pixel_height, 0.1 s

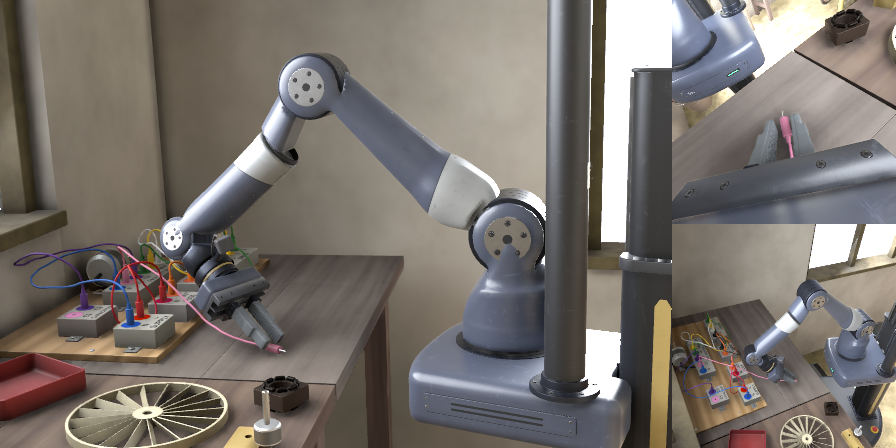R -122 434 1260, 61 61 -50, -64 1 -77, 21. Base. Camera 458, -1 20 98, 100 4 0

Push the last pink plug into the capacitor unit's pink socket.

R269340017 B500500500
